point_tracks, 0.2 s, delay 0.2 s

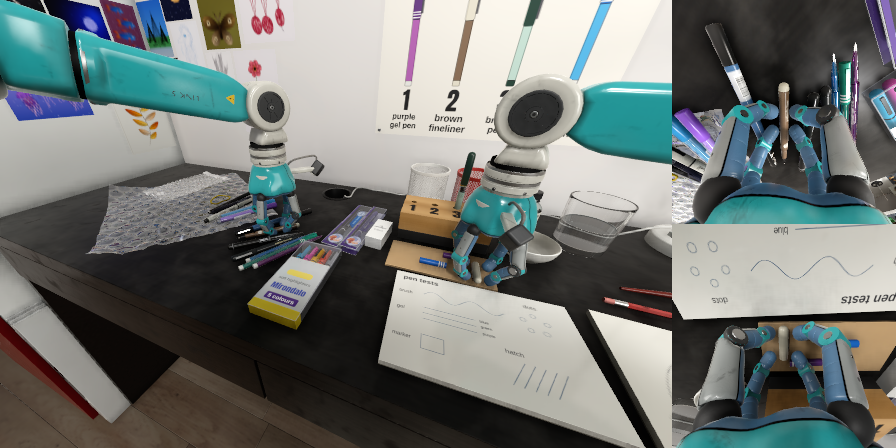R 211 66 362, 0 87 50, -38 -46 80, 30, tips 0 -22 123, 22 0 123, 0 22 123, -22 0 123. L -114 4 478, 0 87 49, 93 17 -31, 22, tips 0 18 123, 18 0 123, 0 -18 123, -18 0 123. Camera 253, 0 -87 -50
0: (503.9, 192.7, 0.302)
1: (491.3, 278.0, 0.341)
2: (462.7, 257.6, 0.382)
3: (0.000, -0.022, 0.123)
4: (0.022, 0.000, 0.123)
5: (0.000, 0.022, 0.123)
6: (-0.022, 0.000, 0.123)
10: (269.0, 165.1, 0.419)
11: (286.5, 227.0, 0.471)
12: (268.2, 223.2, 0.484)
13: (0.000, 0.018, 0.123)
14: (0.018, 0.000, 0.123)
15: (0.000, -0.018, 0.123)
16: (-0.018, 0.000, 0.123)

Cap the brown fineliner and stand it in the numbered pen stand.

0: (503.1, 195.7, 0.303)
1: (484.2, 275.5, 0.351)
2: (468.3, 264.1, 0.374)
3: (0.000, -0.015, 0.123)
4: (0.015, 0.000, 0.123)
5: (0.000, 0.014, 0.123)
6: (-0.015, 0.000, 0.123)
10: (269.2, 166.5, 0.420)
11: (284.7, 227.7, 0.474)
12: (270.0, 224.7, 0.484)
13: (0.000, 0.015, 0.123)
14: (0.017, 0.000, 0.123)
15: (0.000, -0.017, 0.123)
16: (-0.012, 0.000, 0.123)
